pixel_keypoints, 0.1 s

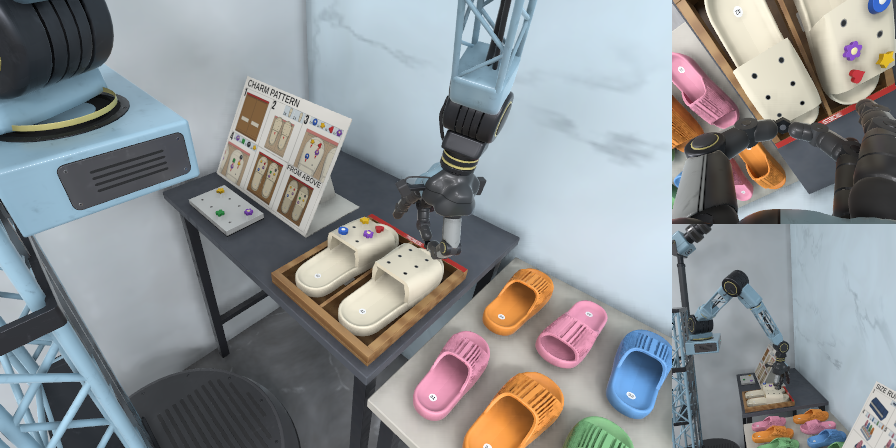R 184 38 786, -12 77 63, -20 -64 74, 12, tips 0 -20 158, 30 101 173, 0 16 160, -30 101 173. Camera 1399, 1 -80 -61

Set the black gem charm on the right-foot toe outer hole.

R610455502594534508591524496t500502499i500501500m500496498r500500500
